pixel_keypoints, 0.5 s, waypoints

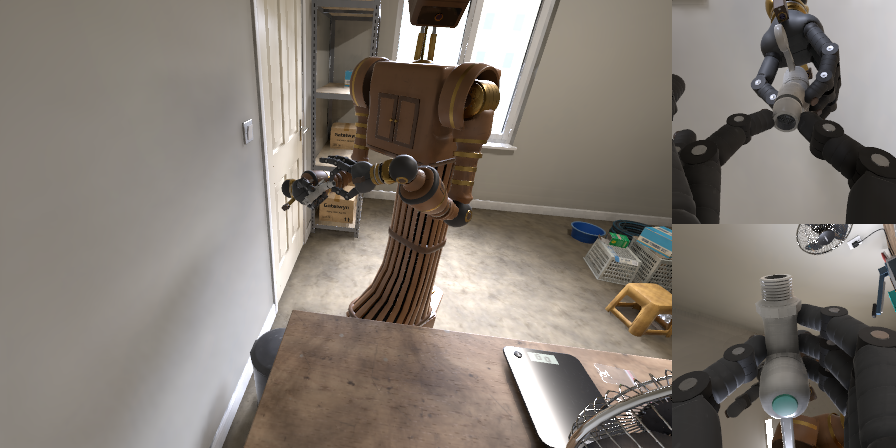R -67 -98 987, 46 18 -87, 53 73 43, 18, tips 0 -20 145, 23 16 147, 0 16 147, -23 16 146. L -5 -128 954, -80 8 60, 26 94 22, 15, tips 0 19 144, 23 -77 145, 0 -14 146, -23 -78 145. Camera 1491, 4 -87 -49

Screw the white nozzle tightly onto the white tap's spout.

R465448498477451504482458499t500523490i500487495m500486495r500486494 L528434491496442492498435509t500487495i500500500m500518492r500500500
